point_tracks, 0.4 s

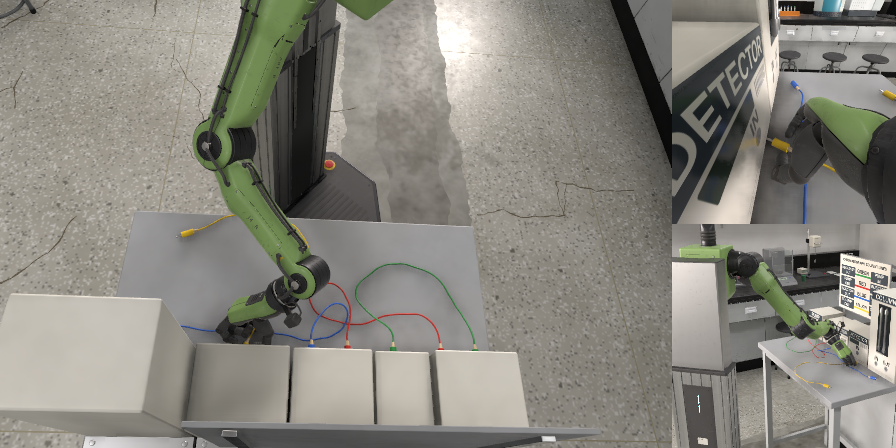R -182 246 990, -13 85 51, -97 -21 9, 15, tips 17 26 106, 18 68 107, 6 43 74, -10 40 66. Base. Camera 1008, 9 -46 -88
0: (246.6, 299.9, 0.929)
1: (252.4, 348.1, 0.989)
2: (235.7, 344.1, 0.992)
3: (0.017, 0.026, 0.106)
4: (0.018, 0.068, 0.107)
5: (0.006, 0.043, 0.074)
6: (-0.010, 0.040, 0.066)
base: (0.000, 0.000, 0.000)

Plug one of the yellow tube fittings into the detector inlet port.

0: (244.7, 300.9, 0.932)
1: (252.1, 348.7, 0.992)
2: (235.3, 345.5, 0.995)
5: (0.006, 0.044, 0.074)
6: (-0.010, 0.040, 0.065)
